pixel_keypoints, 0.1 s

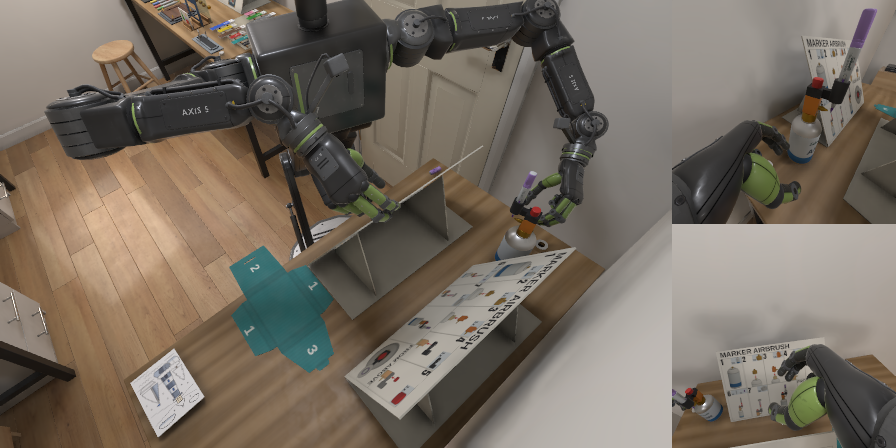R 77 -47 580, 69 31 66, 23 77 -60, 40, tips 15 19 124, 24 74 125, 6 74 125, -10 40 66, -21 39 60. L 486 -34 878, -57 60 56, -16 -75 64, 48, tips 15 -15 124, 24 -79 125, 6 -78 126, -10 -40 66, -21 -39 59. Base. Camera 825, -9 -59 -80

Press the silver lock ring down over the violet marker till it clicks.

R495409500541438498551474503t500500500i500500500m500500500l500501499 L740436507690467522702500518t500500501m500500500r500500500l501500500
